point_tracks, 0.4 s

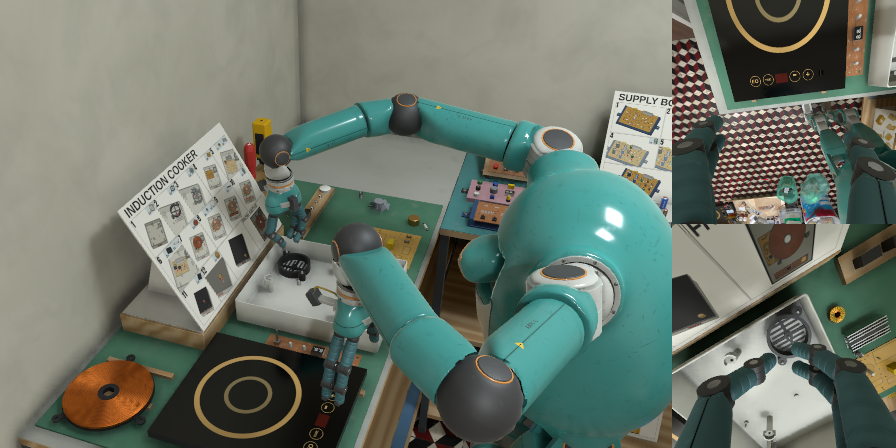R -112 33 1512, 6 79 61, 71 -46 54, 16, tips 0 -17 145, 12 16 147, -12 16 147. L 30 228 1066, 0 83 56, 48 -49 73, 126, tips 0 75 145, 12 -74 147, -12 -74 147. Base. Camera 976, 1 -83 -55
0: (281.2, 194.8, 1.439)
1: (281.0, 240.8, 1.502)
2: (292.4, 233.5, 1.521)
3: (0.000, -0.017, 0.145)
4: (0.012, 0.016, 0.147)
5: (-0.012, 0.016, 0.147)
10: (354.8, 306.6, 0.999)
11: (373.0, 334.7, 1.119)
12: (332.1, 392.6, 1.013)
13: (0.000, 0.075, 0.145)
14: (0.012, -0.074, 0.147)
15: (-0.012, -0.074, 0.147)
base: (0.000, 0.000, 0.000)

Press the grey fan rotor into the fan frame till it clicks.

0: (313.7, 175.4, 1.514)
1: (310.1, 219.7, 1.578)
2: (323.1, 215.0, 1.592)
4: (0.012, 0.015, 0.147)
10: (354.9, 306.2, 1.000)
11: (373.0, 334.4, 1.120)
12: (332.2, 392.2, 1.013)
